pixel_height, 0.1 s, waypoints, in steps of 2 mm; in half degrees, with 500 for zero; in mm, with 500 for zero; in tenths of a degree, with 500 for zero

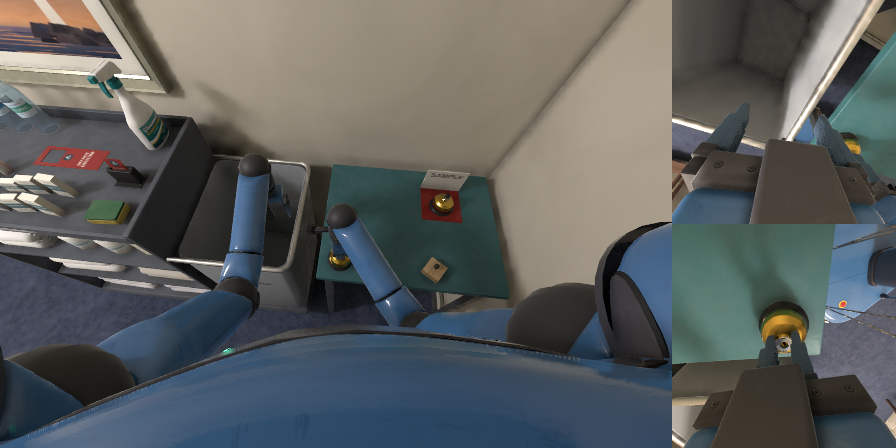R 15 803 330, 0 100 0, 0 0 -100, 21. L -203 740 439, 0 100 0, 99 0 12, 94. Base. Camera 1668, 0 88 48, 100 0 0

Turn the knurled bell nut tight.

R340251433500548500479 L273213464 B501500501
